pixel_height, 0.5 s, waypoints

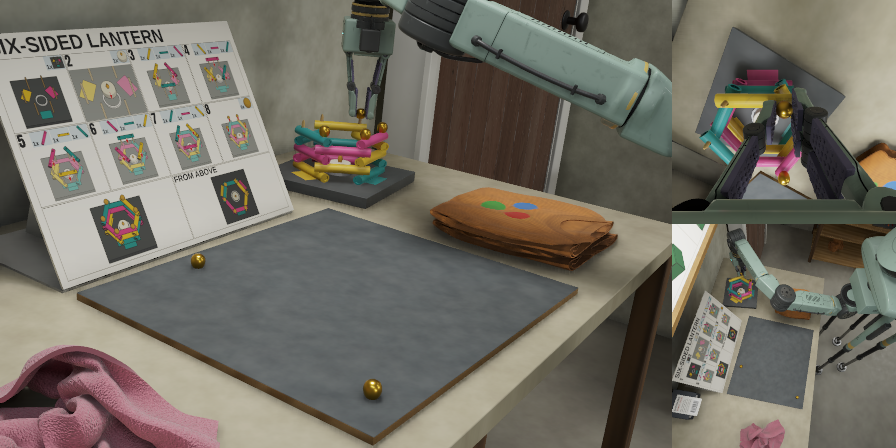R 68 290 1447, 0 100 0, 100 0 5, 15. Base. Camera 415, 3 33 94, 100 -8 0

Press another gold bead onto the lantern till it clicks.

R358117104500500500485
